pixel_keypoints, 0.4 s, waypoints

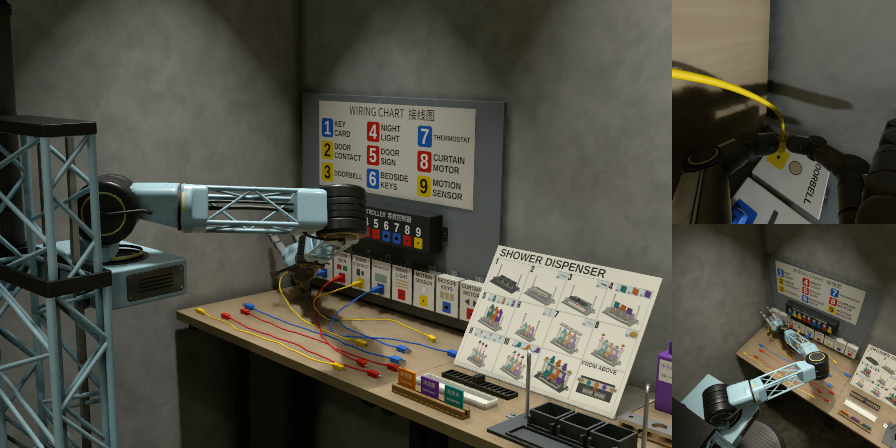R -127 138 2654, -22 22 95, -37 -92 13, 7, tips 0 -18 157, 30 126 156, 0 12 160, -30 126 155. Base. Camera 700, 0 -98 -18

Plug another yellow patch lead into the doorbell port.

R468556503462569503460561503t500508496i500500500m500488493r500500500 B500500500
